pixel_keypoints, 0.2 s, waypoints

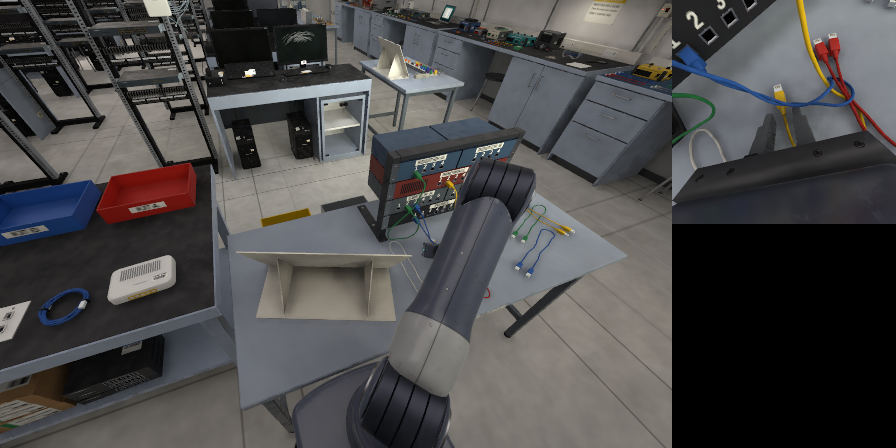R 359 93 945, 15 0 99, 98 13 -15, 26. Base. Head -20 45. Camera 753, 0 -71 -71

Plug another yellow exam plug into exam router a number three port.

R605540505
